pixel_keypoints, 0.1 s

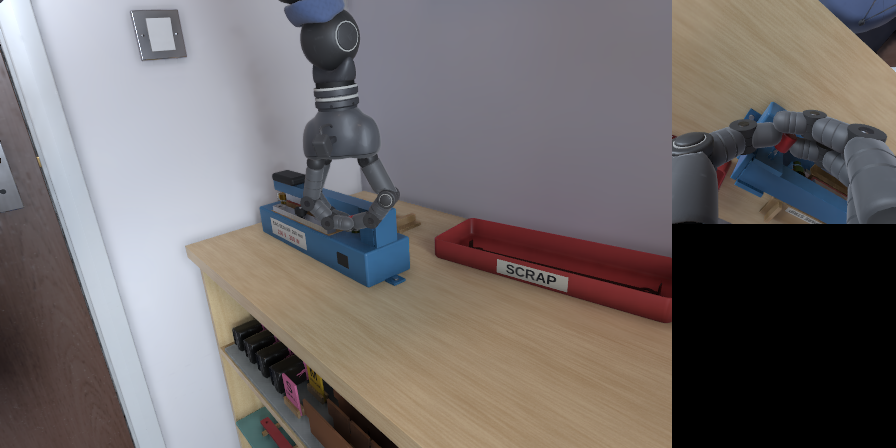R 22 5 666, 11 93 36, -92 -4 39, 0, tips 0 -13 158, 15 -1 156, -15 17 161. Camera 339, -10 -93 -35

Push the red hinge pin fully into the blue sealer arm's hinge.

R509386505523503505511502505t500512493i500497498m500480488
